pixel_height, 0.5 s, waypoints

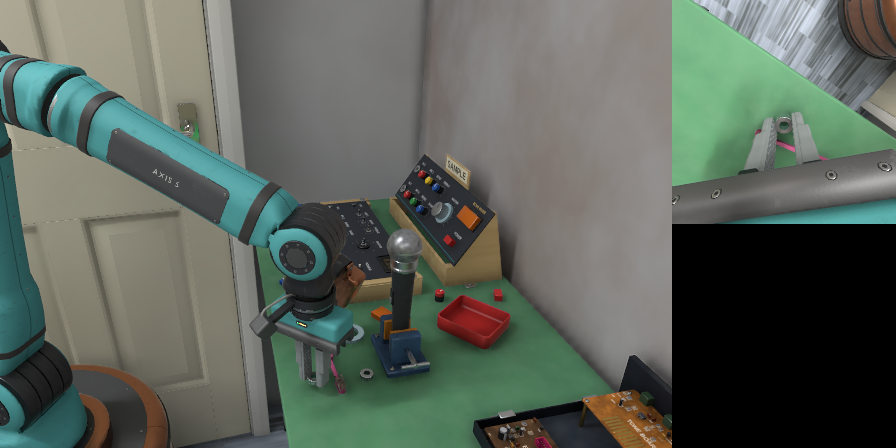R -39 540 600, 0 100 1, -85 0 53, 19. Camera 571, 0 44 90, 100 1 0

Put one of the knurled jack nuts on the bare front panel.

R327275098499429500481
